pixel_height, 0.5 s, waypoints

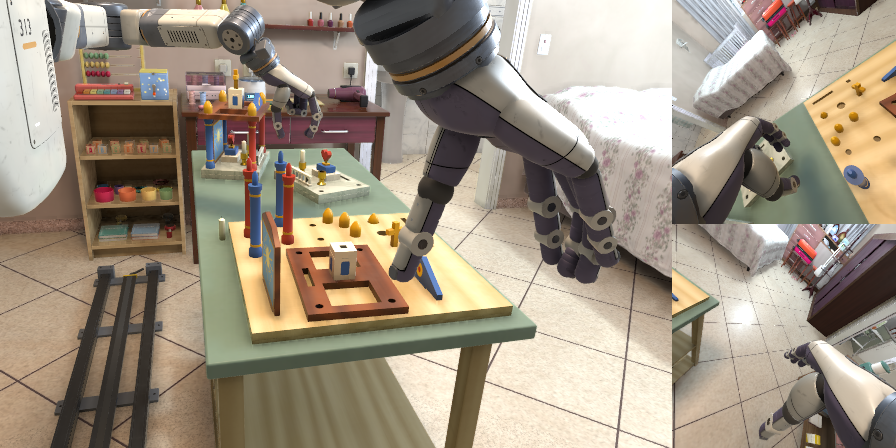R 109 152 325, 0 100 0, 97 0 26, 96, tips 15 -12 123, 21 106 124, 4 106 125, -13 107 122, -28 104 102. L -72 243 1093, 1 100 1, -94 1 -35, 45, tips 15 -17 124, 24 -77 126, 7 -76 126, -10 -40 66, -21 -39 60. Base. Camera 439, 2 38 93, 100 -5 0

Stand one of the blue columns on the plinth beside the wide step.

R485257287 L281139196498510501499t500500500i500500500m500500500r500500500l499500499 B500500500
